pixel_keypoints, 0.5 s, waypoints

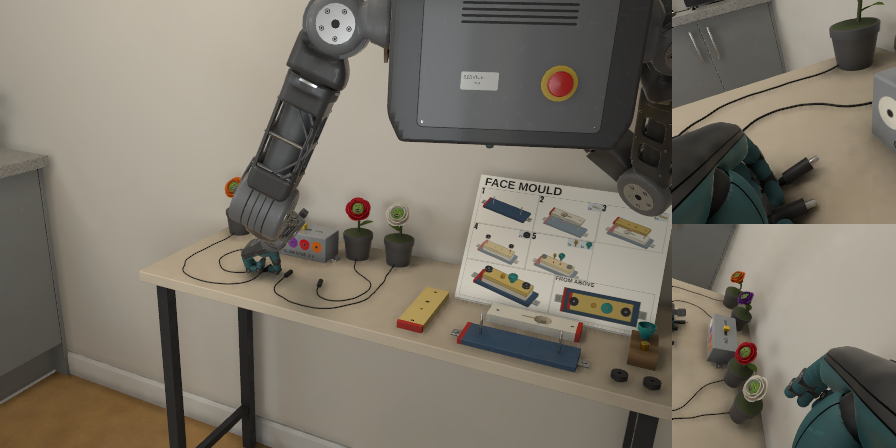R 287 -185 1368, -2 94 33, -50 -29 82, 96, tips 15 -12 123, 21 106 124, 4 106 125, -13 107 122. L -177 123 1632, 14 79 60, 89 17 -42, 6, tips 18 -32 106, 18 -62 108, 6 -43 74, -10 -40 66. Camera 661, 2 -94 -33

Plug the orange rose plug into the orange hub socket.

R637284500651377500615362500 L420517500433573501427571499t500496499i501507498m500500500r500500500
